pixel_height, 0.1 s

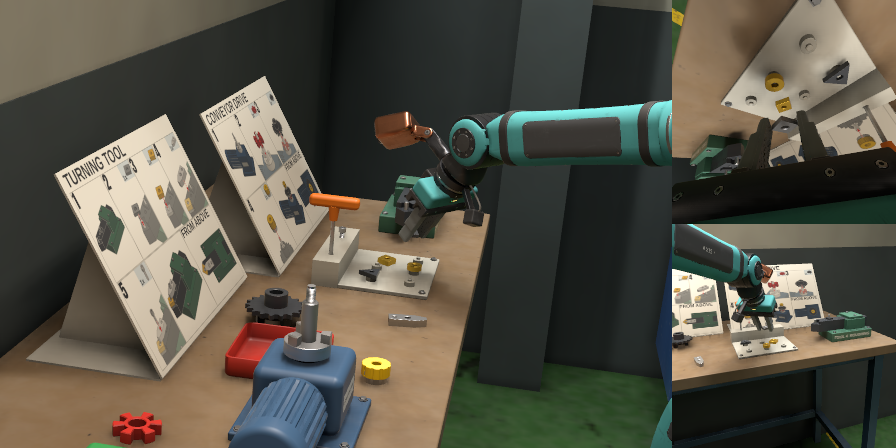R 175 558 1824, -37 83 41, -74 0 -67, 31. Camera 643, 2 29 96, 100 -7 0

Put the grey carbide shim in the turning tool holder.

R412212101501532499469
